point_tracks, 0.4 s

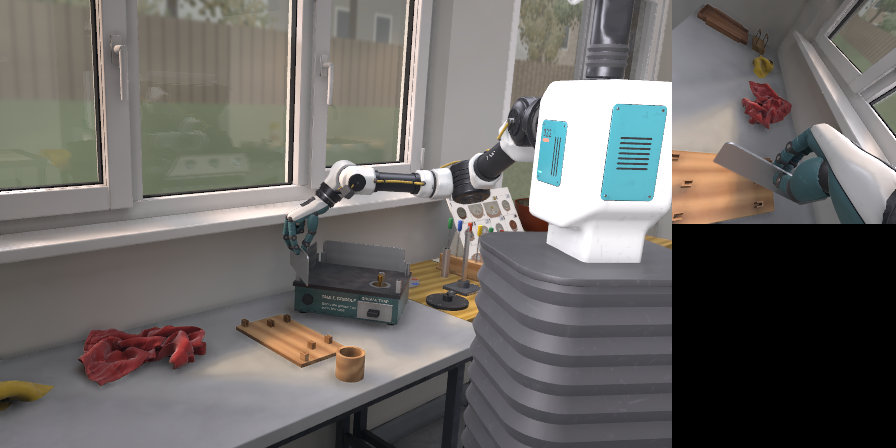R -94 63 1509, -11 97 20, -97 -6 -25, 0, tips 15 39 124, 24 52 125, 6 53 125, -9 41 58, -20 38 54. Base. Camera 1394, 4 -97 -22
0: (302.8, 201.6, 1.484)
1: (301.9, 248.0, 1.511)
2: (294.2, 247.7, 1.506)
3: (0.015, 0.039, 0.124)
4: (0.024, 0.052, 0.125)
5: (0.006, 0.053, 0.125)
6: (-0.009, 0.041, 0.058)
7: (-0.020, 0.038, 0.054)
base: (0.000, 0.000, 0.000)

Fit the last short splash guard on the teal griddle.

0: (302.1, 201.9, 1.484)
1: (301.2, 248.3, 1.511)
2: (293.5, 248.0, 1.506)
3: (0.016, 0.054, 0.119)
4: (0.022, 0.045, 0.123)
5: (0.005, 0.047, 0.122)
6: (-0.010, 0.041, 0.058)
base: (-0.003, 0.001, -0.026)
